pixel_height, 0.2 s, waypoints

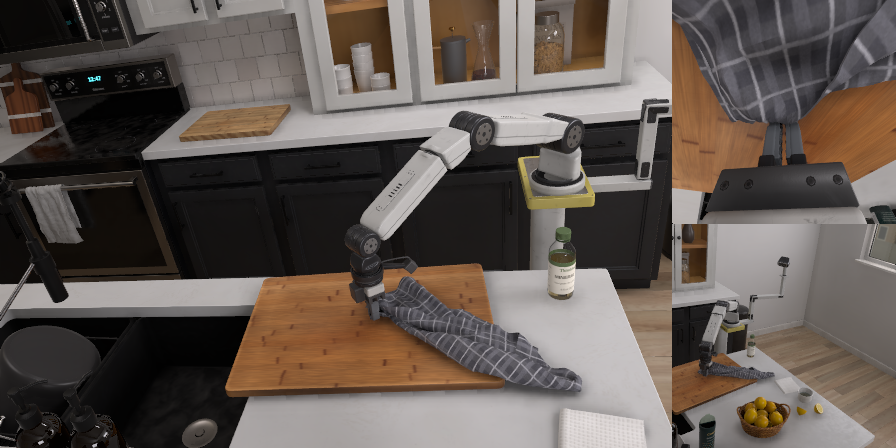R -40 785 969, 0 100 0, 40 0 -92, 4. Camera 819, -8 49 87, 99 16 0

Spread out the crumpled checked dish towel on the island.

R373312031500500500496
